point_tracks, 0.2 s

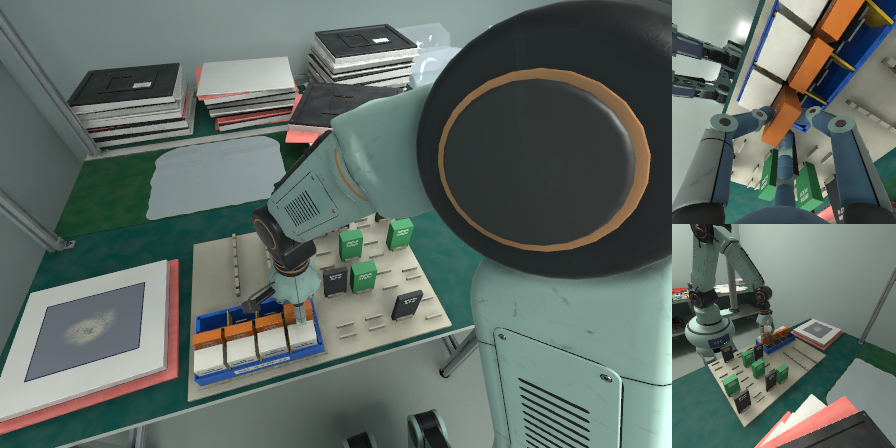R -78 167 618, -3 68 73, -25 -71 65, 22, tips 0 -20 147, 15 11 145, -14 11 145. Base. Camera 1437, 0 -66 -76
0: (292.4, 271.8, 0.530)
1: (298.7, 314.5, 0.604)
2: (295.1, 296.1, 0.632)
3: (0.000, -0.020, 0.147)
4: (0.015, 0.011, 0.145)
5: (-0.014, 0.011, 0.145)
base: (0.000, 0.000, 0.000)

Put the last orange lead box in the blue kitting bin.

0: (293.4, 276.8, 0.543)
1: (298.8, 314.6, 0.622)
2: (296.5, 302.7, 0.639)
3: (0.000, -0.012, 0.144)
4: (0.011, 0.006, 0.143)
5: (-0.011, 0.005, 0.143)
